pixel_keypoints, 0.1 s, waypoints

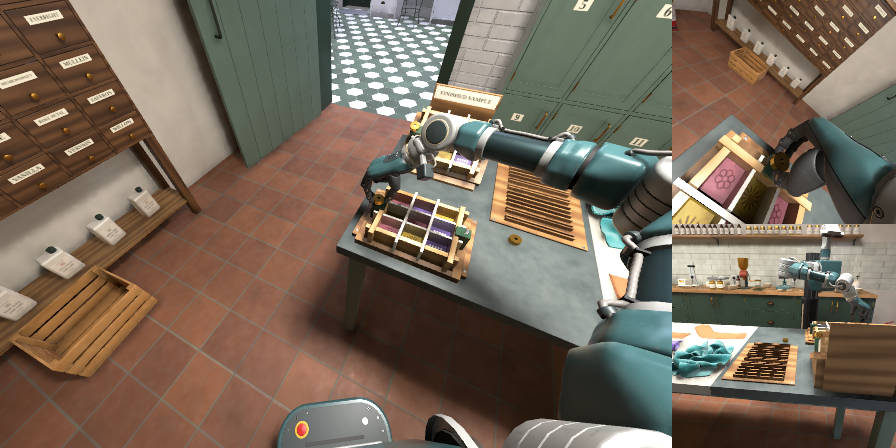R 113 -69 650, 1 64 77, -94 -26 23, 21, tips 14 28 124, 24 64 127, 6 64 125, -10 42 57, -22 41 51. Base. Camera 556, 0 -63 -78

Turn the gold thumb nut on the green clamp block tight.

R548403502546463500538456502t505519494i498487496m500493497r499501499l500500500 B500499500
